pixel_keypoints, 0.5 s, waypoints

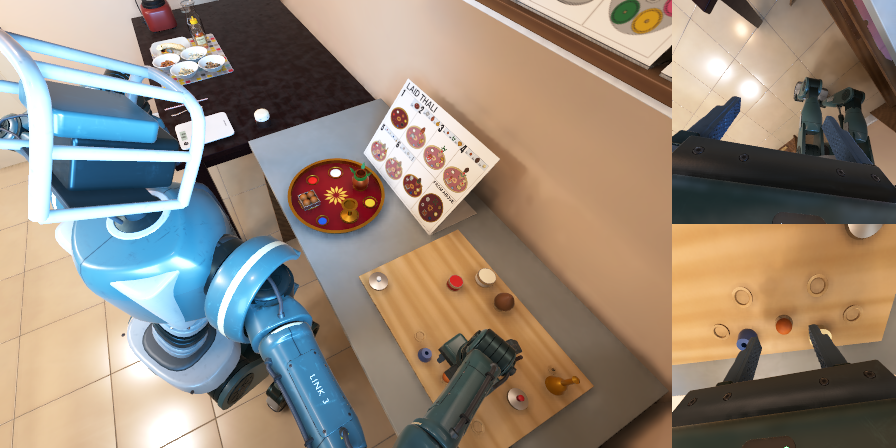R 265 337 710, 1 57 82, 52 70 -49, 65. L -490 -201 888, 1 57 82, 85 42 -31, 110. Base. Camera 848, -1 -57 -82

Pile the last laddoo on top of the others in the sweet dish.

R628711548601706535621746549 L304338500 B500500500
